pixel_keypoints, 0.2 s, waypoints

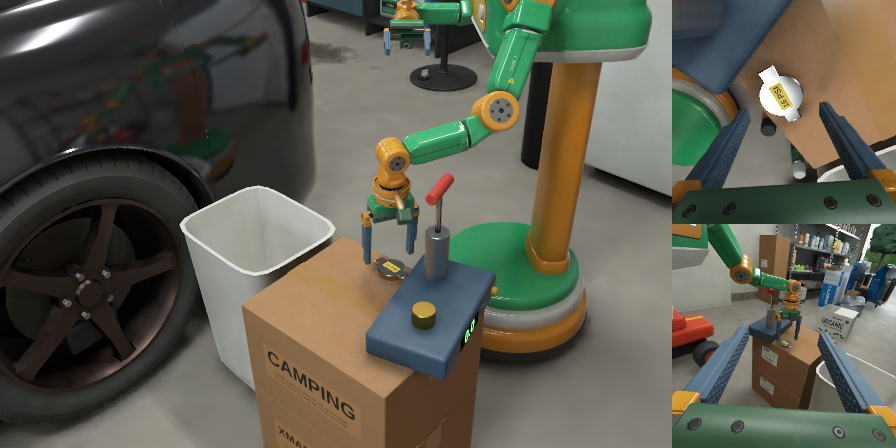R 166 -404 1568, -6 62 -78, -100 -2 6, 80. L 105 57 1348, 2 78 62, -95 21 -24, 80. Camera 1294, -5 -83 -56

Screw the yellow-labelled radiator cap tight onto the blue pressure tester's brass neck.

R569209500592240500549240500 L554471500529551500575535500
